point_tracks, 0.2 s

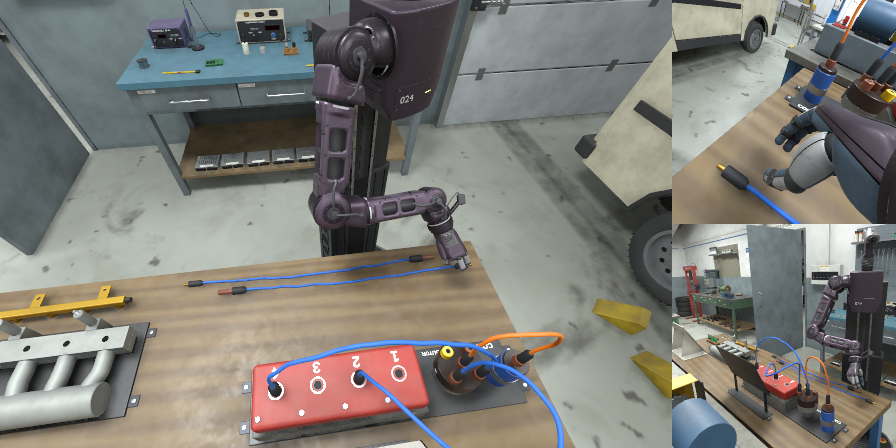R 340 95 843, 38 51 77, 25 74 -62, 30, tips 13 18 105, 20 61 105, 5 60 105, -8 34 55, -18 33 50. Base. Camera 803, -1 -64 -77
0: (454.1, 236.7, 0.751)
1: (452.9, 250.1, 0.859)
2: (461.9, 264.7, 0.828)
3: (0.013, 0.018, 0.105)
4: (0.020, 0.061, 0.105)
5: (0.005, 0.060, 0.105)
6: (-0.008, 0.034, 0.055)
7: (-0.018, 0.033, 0.050)
base: (0.000, 0.000, 0.000)

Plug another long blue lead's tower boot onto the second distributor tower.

0: (453.1, 237.5, 0.777)
1: (453.1, 249.7, 0.885)
2: (461.0, 264.2, 0.855)
4: (0.020, 0.060, 0.105)
5: (0.006, 0.061, 0.105)
7: (-0.017, 0.033, 0.050)
